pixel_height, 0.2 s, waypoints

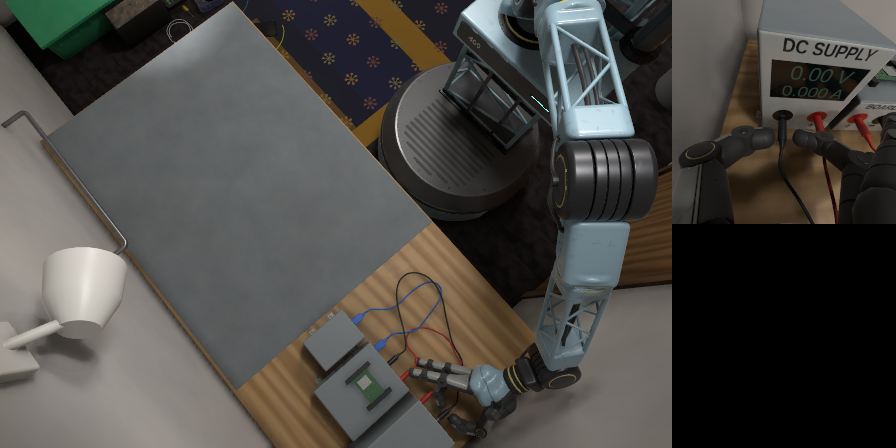R 256 1163 -214, -71 54 -45, -59 -10 81, 20, tips 0 -23 158, 30 124 157, 0 21 160, -30 120 161. Camera 1207, 0 98 20, 100 0 0

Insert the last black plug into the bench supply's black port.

R444411040491501513501t500500501i500501500m500500500r500514486
